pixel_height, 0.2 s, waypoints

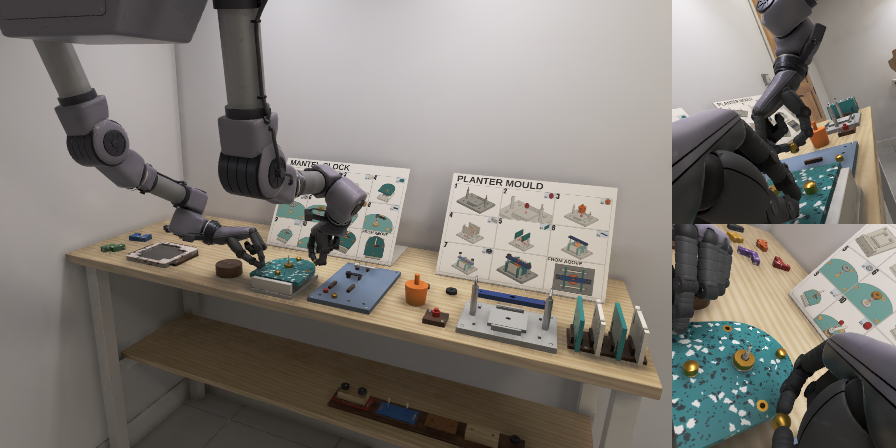R -39 440 1127, -13 99 -4, -28 0 96, 3, tips 15 33 108, 22 57 109, 5 45 65, -12 43 57, -28 39 52. L -184 445 1135, 59 76 -26, -80 59 -11, 0, tips 14 -43 124, 21 -53 126, 5 -44 68, -12 -41 60, -27 -39 54. Base. Camera 511, 1 28 96, 100 -2 0

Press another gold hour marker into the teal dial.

R311261071500482500497t501504498i500496498m500500500r500500500l500499501 L259262066t501496499i500504499m500500500r500500500l500500500 B500500500
